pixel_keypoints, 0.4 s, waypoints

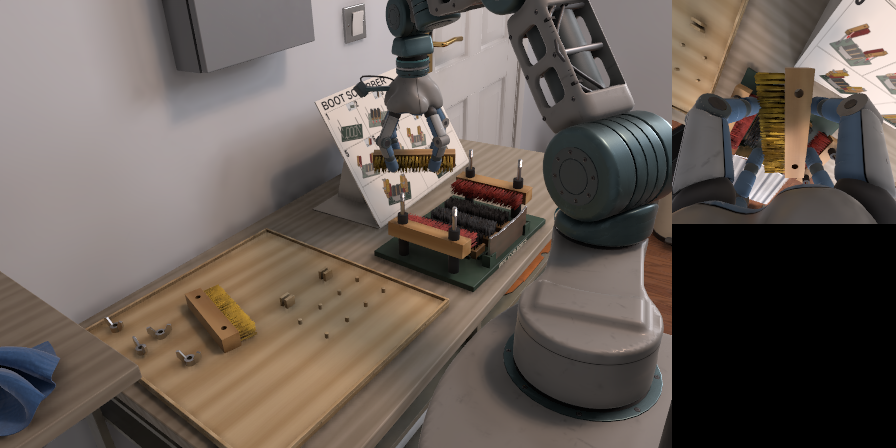R 152 -133 1078, 8 88 47, 81 -33 48, 87, tips 0 -53 157, 53 0 157, 0 53 157, -53 0 157. Base. Camera 584, -8 -88 -47

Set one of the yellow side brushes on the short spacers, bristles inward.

R643257511619354529663345491t500515498i477500495m500478495r522500495
